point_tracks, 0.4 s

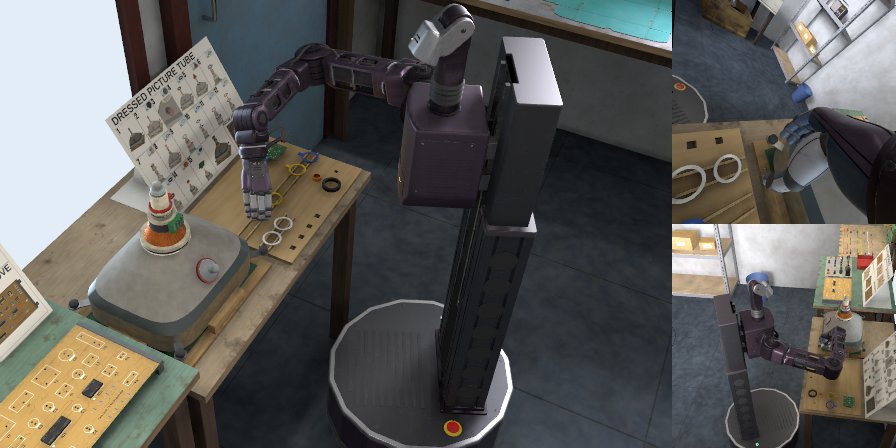R -169 -39 1794, -8 74 67, 23 67 -71, 52, tips 12 7 104, 18 71 105, 3 72 105, -10 72 102, -23 73 92. Base. Camera 2067, 3 -72 -70
0: (262.0, 164.9, 1.714)
1: (258.8, 196.0, 1.820)
2: (263.8, 216.4, 1.769)
3: (0.012, 0.007, 0.104)
4: (0.018, 0.071, 0.105)
5: (0.003, 0.072, 0.105)
6: (-0.010, 0.072, 0.102)
7: (-0.023, 0.073, 0.092)
base: (0.000, 0.000, 0.000)

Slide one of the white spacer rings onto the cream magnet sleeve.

0: (271.6, 185.7, 1.778)
1: (265.1, 215.7, 1.881)
2: (277.5, 234.2, 1.835)
5: (0.003, 0.071, 0.105)
